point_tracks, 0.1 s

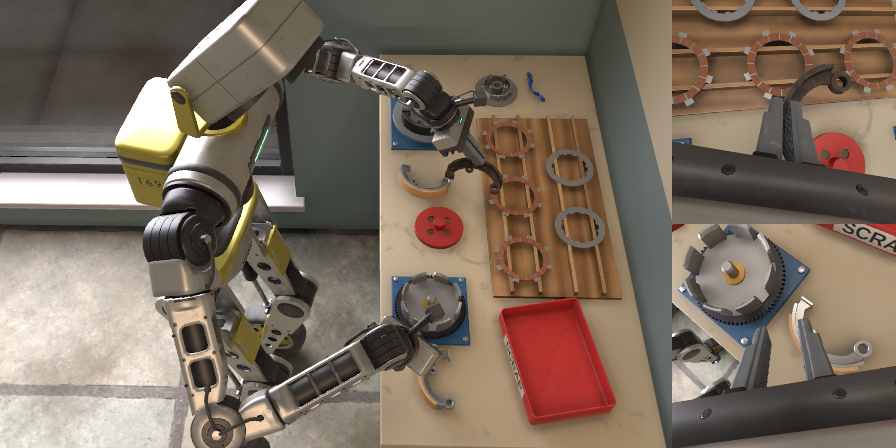R 160 219 1462, 40 11 91, 74 54 -39, 27. L 298 -140 1670, 62 59 52, -31 79 -53, 5. Base. Camera 1435, -2 -57 -82
0: (401.1, 344.6, 1.353)
1: (412.3, 334.7, 1.472)
2: (432.6, 350.2, 1.453)
10: (446.1, 118.7, 1.608)
11: (476.1, 160.9, 1.664)
12: (478.7, 151.9, 1.677)
base: (0.000, 0.000, 0.000)

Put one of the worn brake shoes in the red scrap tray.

0: (409.8, 343.8, 1.382)
1: (418.7, 337.3, 1.501)
2: (438.5, 352.8, 1.482)
10: (457.4, 136.3, 1.584)
11: (486.7, 179.8, 1.638)
12: (489.5, 172.6, 1.648)
